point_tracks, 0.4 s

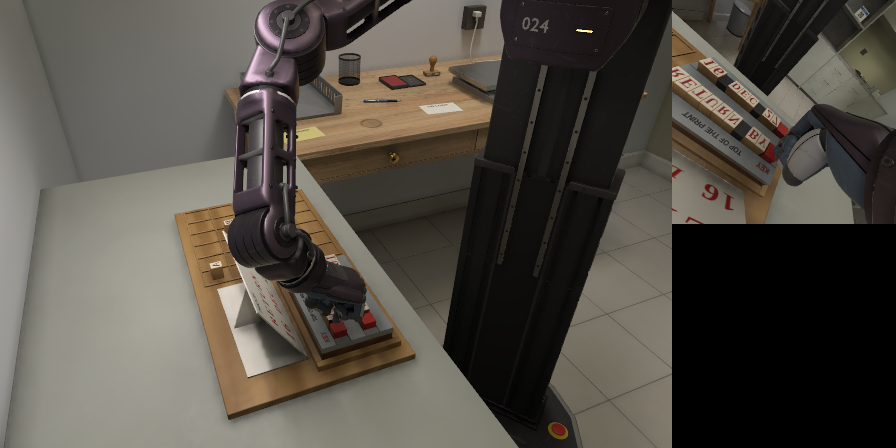R 3 133 722, 0 83 56, 93 -21 30, 0, tips 19 36 69, 15 38 104, 5 37 62, -9 33 55, -18 32 50. Base. Camera 591, 0 -83 -56
0: (336.9, 249.7, 0.655)
1: (330.3, 319.2, 0.719)
2: (343.4, 315.4, 0.725)
3: (0.019, 0.036, 0.069)
4: (0.015, 0.038, 0.104)
5: (0.005, 0.037, 0.062)
6: (-0.009, 0.033, 0.055)
7: (-0.018, 0.032, 0.050)
base: (0.000, 0.000, 0.000)

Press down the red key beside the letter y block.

0: (337.9, 260.0, 0.666)
1: (331.2, 327.6, 0.730)
2: (344.2, 323.8, 0.736)
3: (0.018, 0.037, 0.068)
5: (0.005, 0.036, 0.063)
6: (-0.009, 0.033, 0.056)
